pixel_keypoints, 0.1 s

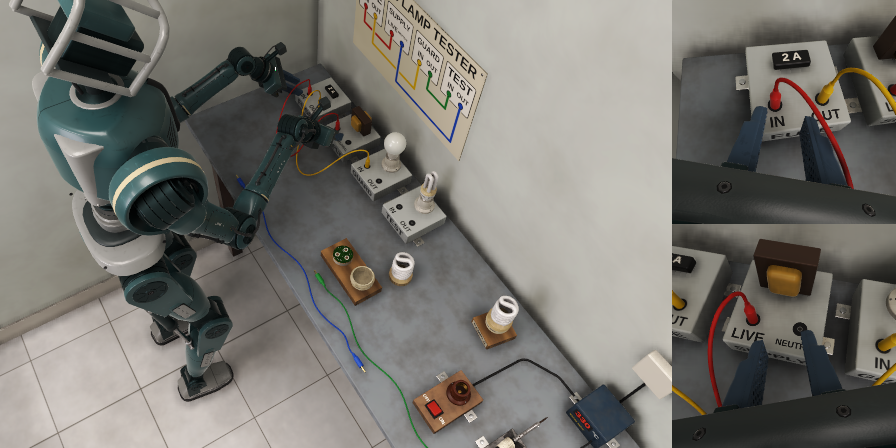R -7 -253 1778, 49 -5 87, 80 43 -42, 32. L -116 -406 1871, 67 17 73, 23 88 -41, 32. Base. Camera 1459, 4 -54 -84

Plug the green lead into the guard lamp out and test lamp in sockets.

R472364489490370488505376485 L428277488459306493455283490 B500500500
